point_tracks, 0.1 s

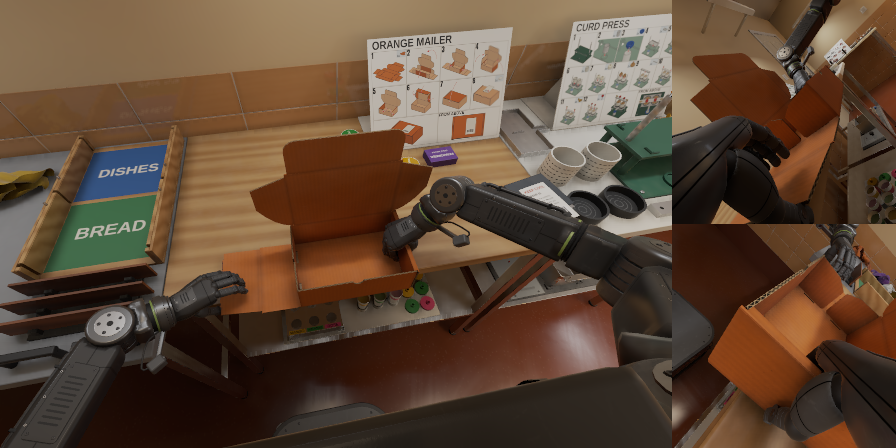R 145 75 698, 9 57 82, -98 22 -4, 3, tips 14 27 104, 17 43 105, 5 43 104, -10 43 103, -24 42 91. L -215 157 629, 47 21 86, -68 70 20, 50, tips 12 -8 105, 18 -70 105, 3 -70 105, -10 -70 102, -23 -71 91. Base. Head -10 54. Camera 624, 0 -59 -81
0: (402.1, 226.0, 0.600)
1: (402.2, 254.1, 0.699)
2: (392.5, 256.3, 0.698)
3: (0.014, 0.027, 0.104)
4: (0.017, 0.043, 0.105)
5: (0.005, 0.043, 0.104)
6: (-0.010, 0.043, 0.103)
7: (-0.024, 0.042, 0.091)
10: (179.9, 298.5, 0.526)
11: (222.1, 308.9, 0.636)
12: (242.5, 287.0, 0.622)
13: (0.012, -0.008, 0.105)
14: (0.018, -0.070, 0.105)
15: (0.003, -0.070, 0.105)
16: (-0.010, -0.070, 0.102)
17: (-0.023, -0.071, 0.091)
base: (0.000, 0.000, 0.000)
head: (-0.174, 0.943)

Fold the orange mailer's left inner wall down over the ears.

0: (400.1, 227.3, 0.602)
1: (401.7, 254.7, 0.700)
2: (393.4, 256.8, 0.700)
3: (0.017, 0.060, 0.088)
4: (0.016, 0.023, 0.094)
5: (0.004, 0.034, 0.099)
6: (-0.010, 0.040, 0.101)
7: (-0.023, 0.040, 0.091)
10: (177.7, 281.1, 0.491)
11: (222.9, 295.0, 0.601)
12: (244.1, 272.0, 0.588)
13: (0.013, -0.009, 0.105)
16: (-0.011, -0.071, 0.102)
17: (-0.023, -0.072, 0.091)
